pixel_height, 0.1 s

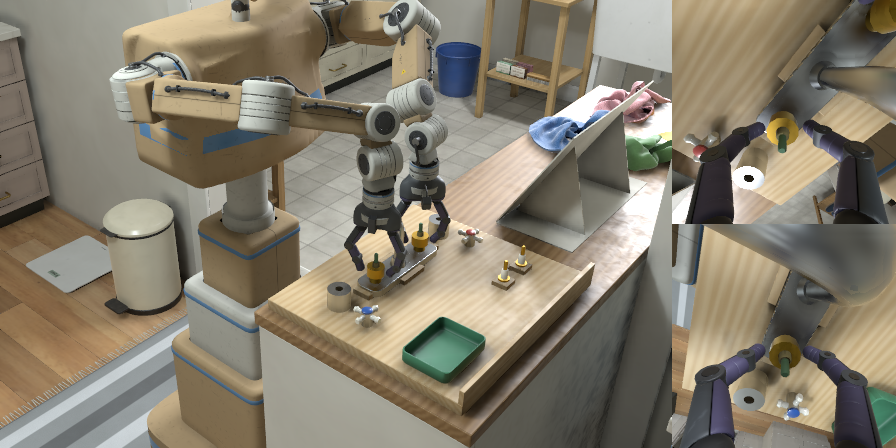R 81 888 1285, 0 100 0, 95 0 -32, 43, tips 0 -30 146, 0 30 147. L 178 889 1398, 0 100 -1, -100 0 -4, 44, tips 0 31 146, 0 -30 146. Base. Camera 960, 0 52 85, 100 0 0

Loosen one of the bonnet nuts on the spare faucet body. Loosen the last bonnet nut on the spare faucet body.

R375266072500500500493t500505500i500495500 L419235071500500500494t500495500i500504500
